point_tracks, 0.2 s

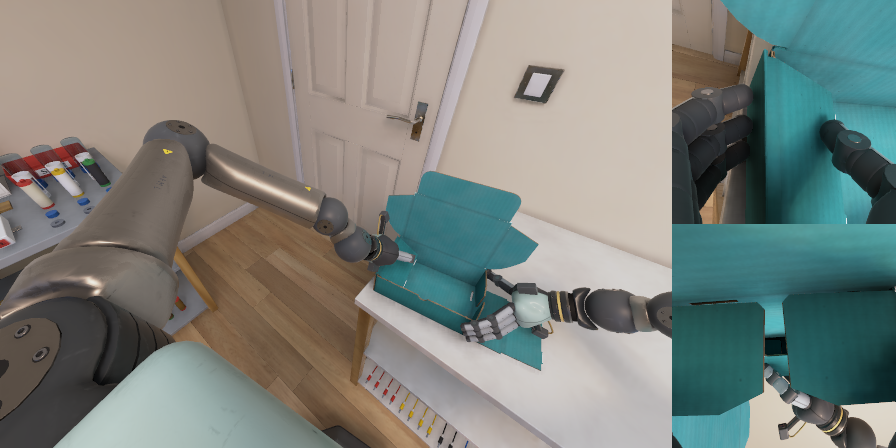R 331 185 602, -71 13 69, -50 60 -63, 126, tips 0 -97 131, 23 87 138, 0 88 137, -23 92 134. L 170 84 695, 58 19 79, 77 18 -61, 47, tips 0 35 145, 23 -29 146, 0 -30 146, -23 -32 147. Base. Head 29 43. Camera 1392, 0 -72 -69
0: (533.7, 303.5, 0.519)
1: (475.5, 277.0, 0.647)
2: (466.2, 324.7, 0.556)
3: (0.000, -0.097, 0.131)
4: (0.023, 0.087, 0.138)
5: (0.000, 0.088, 0.137)
6: (-0.023, 0.092, 0.134)
10: (376.4, 248.6, 0.600)
11: (407.0, 256.3, 0.675)
12: (385.1, 250.1, 0.716)
13: (0.000, 0.035, 0.145)
14: (0.023, -0.029, 0.146)
15: (0.000, -0.030, 0.146)
16: (-0.023, -0.032, 0.147)
base: (0.000, 0.000, 0.000)
head: (0.514, 0.758)

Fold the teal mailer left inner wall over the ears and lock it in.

0: (533.3, 303.6, 0.519)
1: (475.3, 277.1, 0.648)
2: (465.8, 324.7, 0.556)
3: (0.000, -0.096, 0.131)
5: (0.000, 0.088, 0.138)
6: (-0.023, 0.092, 0.135)
10: (378.6, 249.9, 0.600)
11: (403.5, 255.5, 0.686)
12: (387.2, 250.2, 0.713)
13: (0.000, 0.029, 0.144)
14: (0.023, -0.028, 0.146)
15: (0.000, -0.028, 0.146)
16: (-0.023, -0.028, 0.146)
